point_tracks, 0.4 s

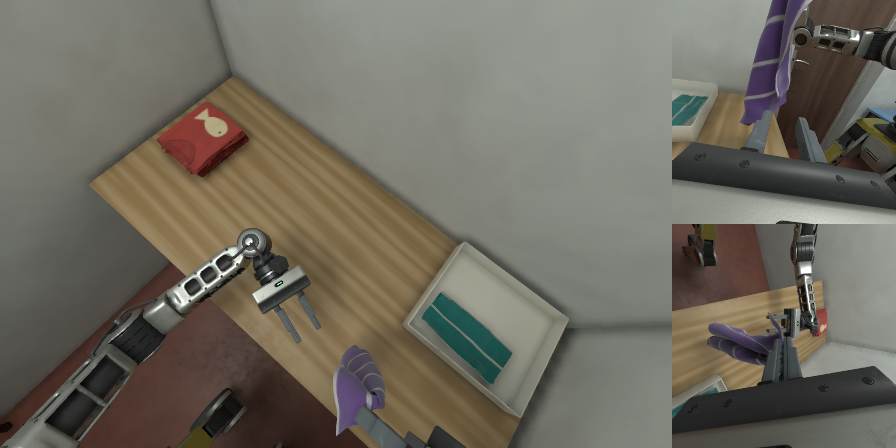R 41 246 379, -62 -16 76, -51 -66 -56, 2. L -60 214 609, 54 83 -16, -83 49 -26, 35. Base. Camera 1653, 8 -34 -94
0: (456.4, 502.4, 0.287)
1: (371.3, 421.7, 0.385)
2: (363.4, 416.5, 0.373)
10: (275.1, 278.3, 0.628)
11: (293.6, 337.2, 0.602)
12: (316.8, 321.4, 0.616)
base: (0.000, 0.000, 0.000)

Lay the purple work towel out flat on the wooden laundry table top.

0: (458.1, 497.0, 0.288)
1: (370.3, 423.7, 0.384)
2: (361.0, 419.4, 0.371)
10: (288.5, 282.4, 0.622)
11: (303.8, 343.4, 0.593)
12: (327.2, 329.7, 0.605)
